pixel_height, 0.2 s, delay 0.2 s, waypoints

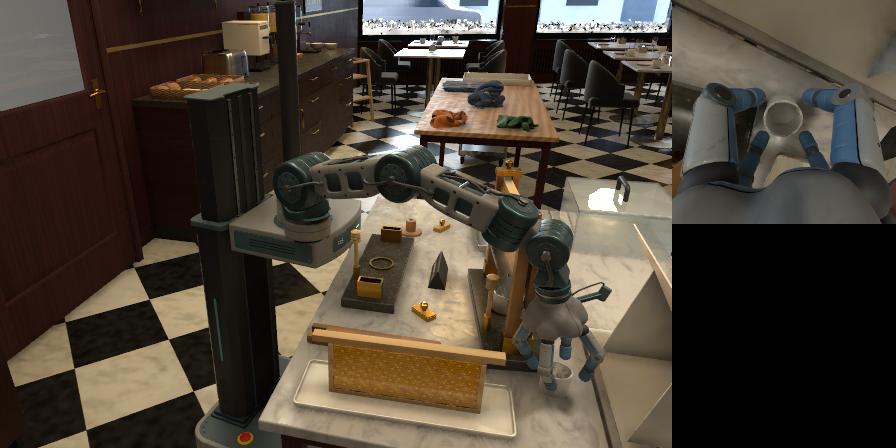R 413 658 801, 21 98 -2, -58 11 -81, 72, tips 0 -45 158, 45 0 158, 0 45 157, -45 0 157. Base. Camera 712, 0 41 91, 100 1 0

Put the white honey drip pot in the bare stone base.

R555373036499501500499i500500500m500500500r500500500 B500500500
